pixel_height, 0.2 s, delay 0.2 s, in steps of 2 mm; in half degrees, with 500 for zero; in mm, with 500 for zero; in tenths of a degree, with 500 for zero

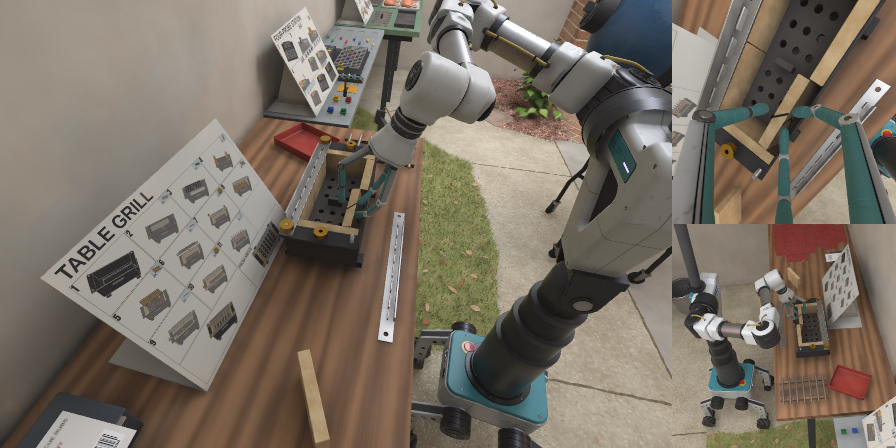R 57 481 551, -35 93 7, 91 36 -20, 36, tips 0 -32 200, 18 10 200, -18 11 201. Base. Camera 1462, 2 70 71, 100 -3 0

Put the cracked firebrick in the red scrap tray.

R356205489500500500497t500500500i499501498m503500495
